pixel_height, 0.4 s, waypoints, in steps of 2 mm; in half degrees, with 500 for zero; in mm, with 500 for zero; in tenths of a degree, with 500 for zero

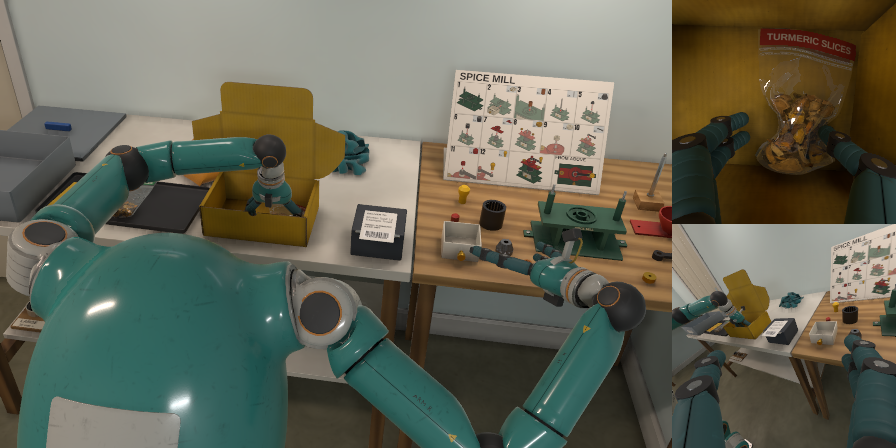R 331 676 890, -43 26 87, 89 27 36, 126, tips 0 -75 146, 12 74 147, -12 74 147. L -125 879 1253, 0 97 24, 99 4 -15, 76, tips 0 47 146, 12 -46 147, -12 -46 147. Base. Camera 1702, 2 57 82, 100 -3 0

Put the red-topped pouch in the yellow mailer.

L273213426500500500499t500499500i500500500m500500500 B500500500
